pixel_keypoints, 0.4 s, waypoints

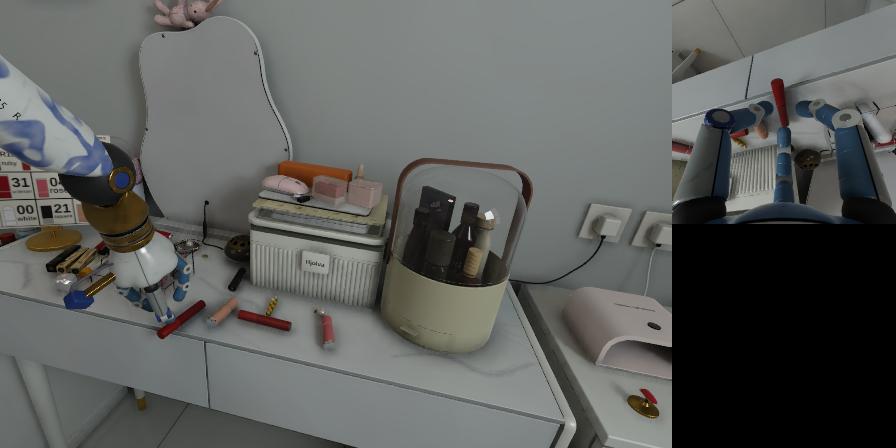R -277 132 565, -1 76 65, -50 -57 65, 30, tips 0 -23 147, 20 12 146, -20 12 146. Base. Camera 419, 9 -92 -39

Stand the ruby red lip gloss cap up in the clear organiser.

R282577419321643482330602466t500501500i498499500m502499500 B500500500
